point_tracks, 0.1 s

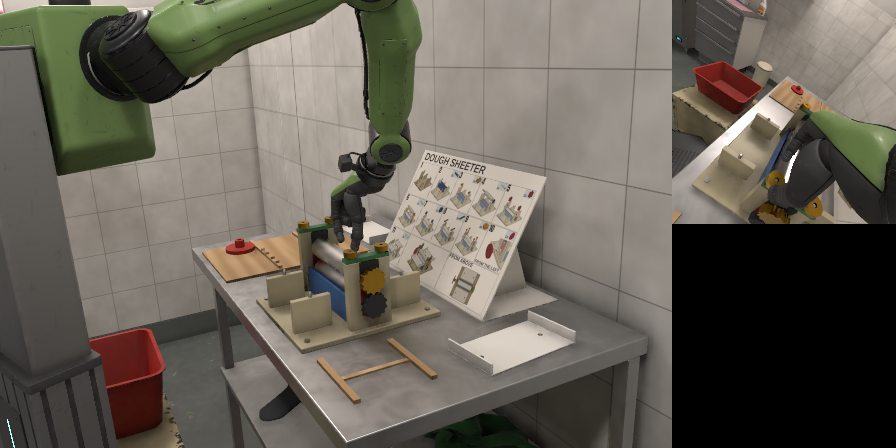R 22 28 1109, -1 97 25, -48 -22 85, 21, tips 15 22 125, 14 73 125, 6 43 74, -10 40 66. Base. Camera 533, -6 -96 -28
0: (347.9, 173.3, 1.080)
1: (352.6, 241.3, 1.092)
2: (341.3, 235.8, 1.127)
3: (0.015, 0.022, 0.125)
4: (0.014, 0.073, 0.125)
5: (0.006, 0.043, 0.074)
6: (-0.010, 0.040, 0.066)
base: (0.000, 0.000, 0.000)

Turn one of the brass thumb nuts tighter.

0: (349.2, 171.4, 1.080)
1: (354.2, 239.3, 1.093)
2: (343.0, 233.9, 1.128)
3: (0.015, 0.021, 0.125)
5: (0.006, 0.043, 0.073)
